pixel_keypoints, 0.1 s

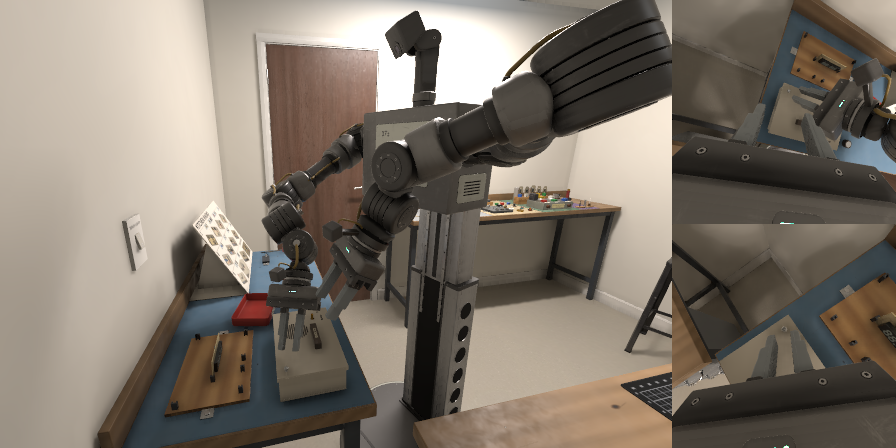R -98 253 626, -8 94 -32, -99 -3 15, 20. L -15 143 550, -51 83 21, -33 -41 85, 52. Base. Camera 518, 0 -96 -27

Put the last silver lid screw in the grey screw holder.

R460595492461683492443681491 L525535500 B500500500
